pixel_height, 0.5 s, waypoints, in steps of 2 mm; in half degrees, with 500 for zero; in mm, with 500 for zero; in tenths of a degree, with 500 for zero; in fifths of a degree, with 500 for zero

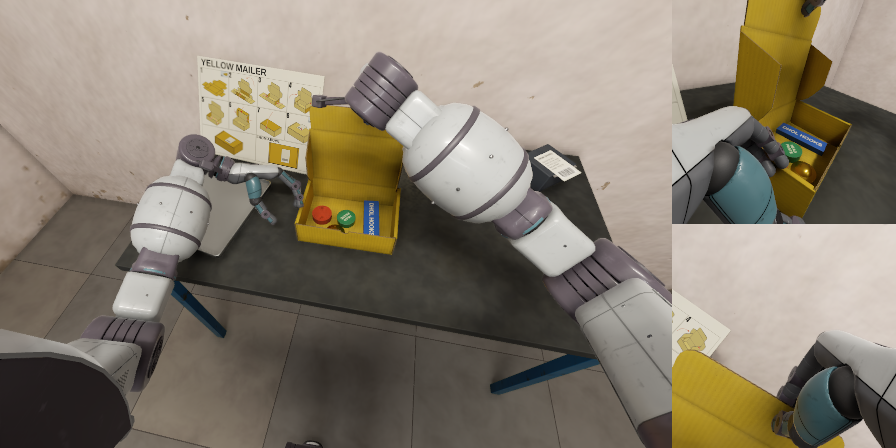R 78 423 613, 6 93 35, 17 -36 92, 0, tips 21 48 153, 29 65 155, 6 66 153. L -137 645 511, 48 70 -53, -77 5 -63, 62, tips 22 -17 153, 29 -100 155, 6 -99 154. Base. Head 11 54. Camera 1519, 0 81 58, 100 0 0

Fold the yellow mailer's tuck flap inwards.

R368123540543500492500t504535484i499475488m501492496 L284211432498500504502t500500500i496500500m500496501 B500500500
